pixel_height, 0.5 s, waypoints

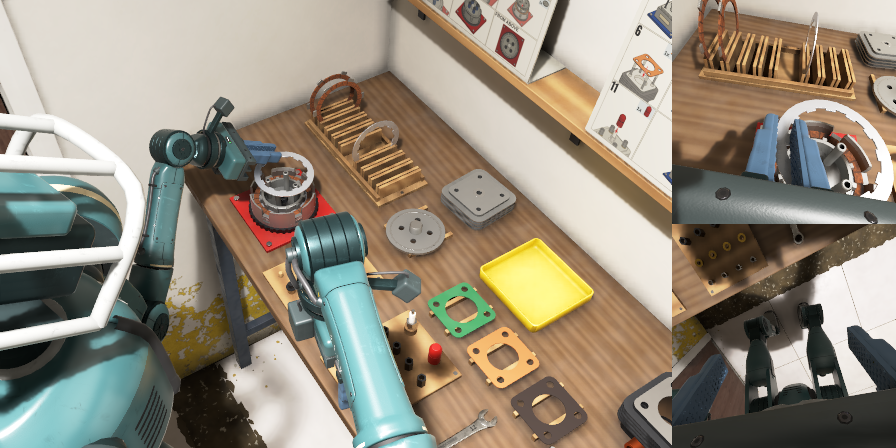R -9 759 454, 0 100 0, 32 0 -95, 110. L -126 934 999, 75 49 45, 49 7 -87, 13. Base. Camera 1047, 0 75 66, 100 0 0

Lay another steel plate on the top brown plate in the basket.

R330355288 L268167075494499496487 B500500500
